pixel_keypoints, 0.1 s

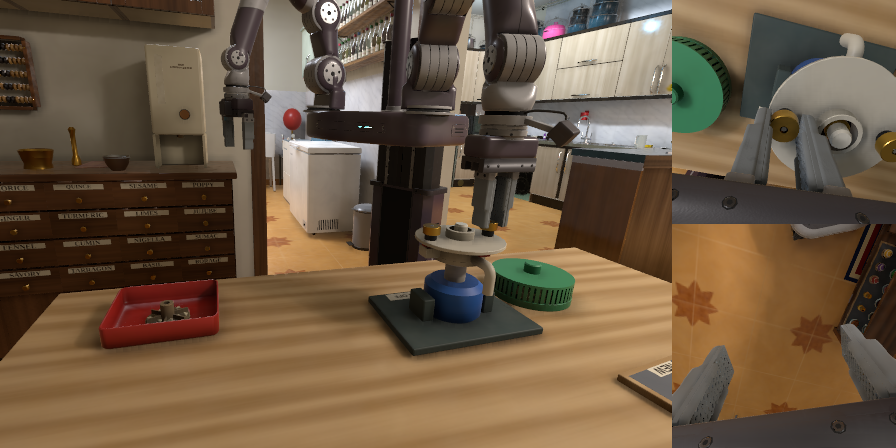R -279 -230 1063, -3 96 28, 69 22 -69, 94. L 237 -9 570, -3 96 27, -94 7 -33, 24. Base. Camera 305, 3 -96 -27

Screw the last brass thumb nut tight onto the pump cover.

R401313500 L664370500646490506657489492 B500500500
